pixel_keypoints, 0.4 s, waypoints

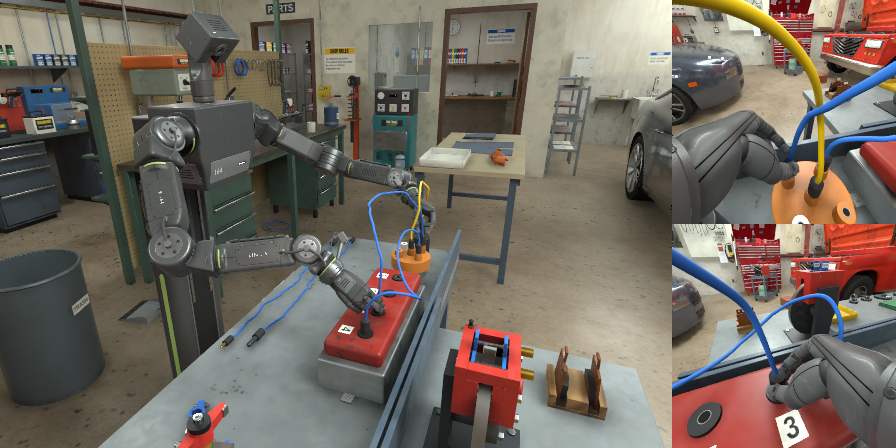R 93 183 965, 60 59 54, 46 30 -84, 14, tips 15 26 104, 15 52 105, 6 52 105, -9 36 47, -18 35 43. L 269 21 1300, -17 94 -30, -96 -8 28, 7, tips 13 -26 105, 13 -54 105, 5 -36 62, -8 -34 56, -18 -33 50. Base. Camera 647, -2 -94 -35

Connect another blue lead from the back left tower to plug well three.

R510580502538617497543623509t504539477i501480491m497480490r500500500l500500500 L590460501583512501589512503t500492500i500509500m500500500l499500499 B500500500
